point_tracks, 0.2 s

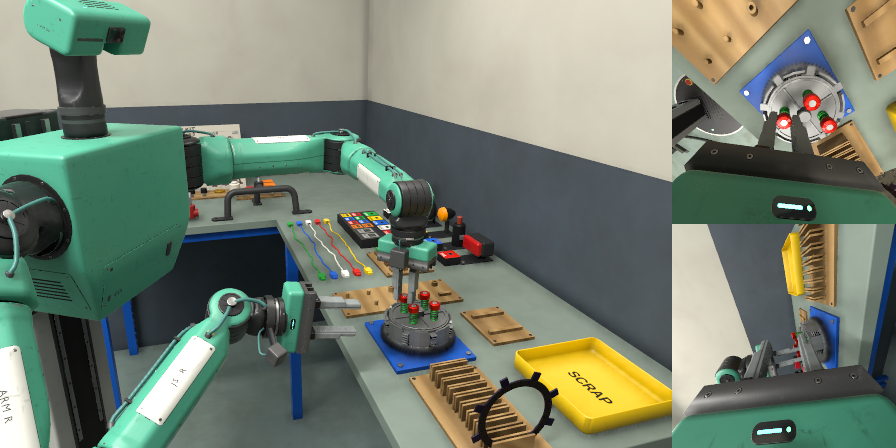R 25 162 875, 95 7 30, -15 95 28, 40. L 142 148 1051, 0 95 32, 84 18 -51, 21. Base. Camera 585, 0 -95 -33
0: (281.2, 316.1, 0.839)
1: (352.3, 300.9, 0.867)
2: (346.7, 332.3, 0.883)
10: (406.5, 240.0, 1.012)
11: (412.6, 296.6, 1.041)
12: (394.8, 291.7, 1.061)
base: (0.000, 0.000, 0.000)

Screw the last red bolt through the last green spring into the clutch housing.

0: (281.1, 316.0, 0.839)
1: (352.3, 300.9, 0.867)
2: (346.7, 332.2, 0.884)
10: (406.1, 240.0, 1.012)
11: (406.6, 296.0, 1.042)
12: (400.6, 292.3, 1.059)
